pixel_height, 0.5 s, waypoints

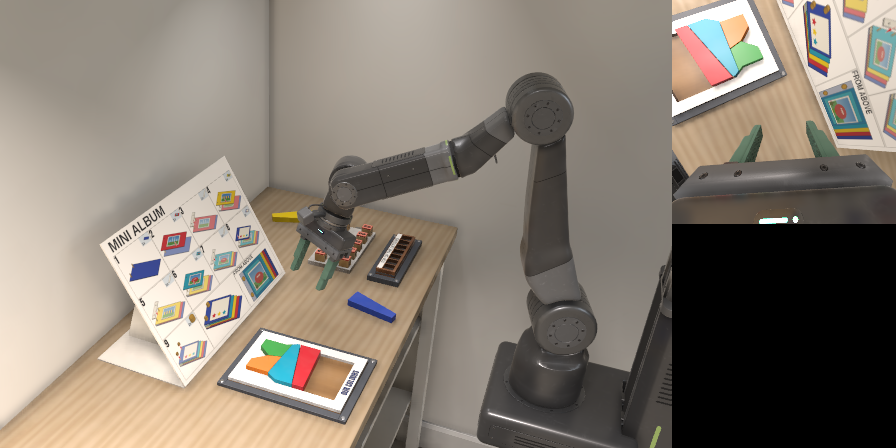R -18 801 1234, -33 94 -8, -73 -20 65, 62. Base. Camera 906, 2 48 87, 100 -5 0

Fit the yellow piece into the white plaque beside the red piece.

R306225108498535500501 B500500500
